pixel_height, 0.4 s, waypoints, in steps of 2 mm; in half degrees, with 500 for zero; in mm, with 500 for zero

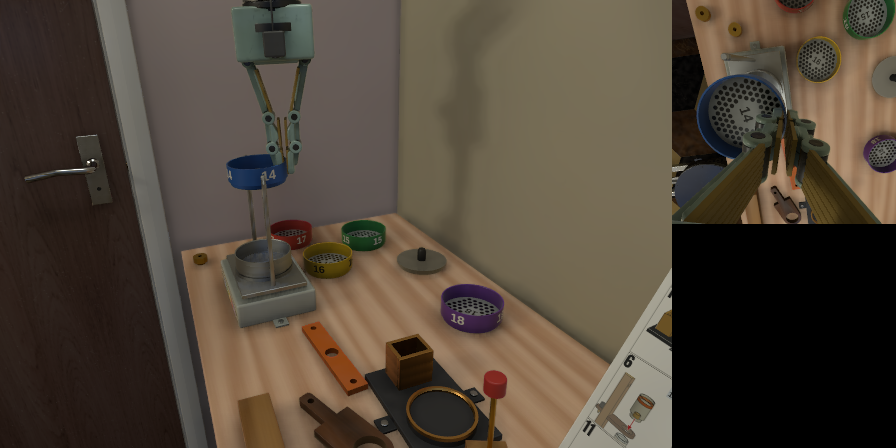R -95 211 797, 1 100 -1, 100 -1 9, 3. Camera 1273, -1 39 92, 100 3 0

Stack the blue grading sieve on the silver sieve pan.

R286211482501495500497
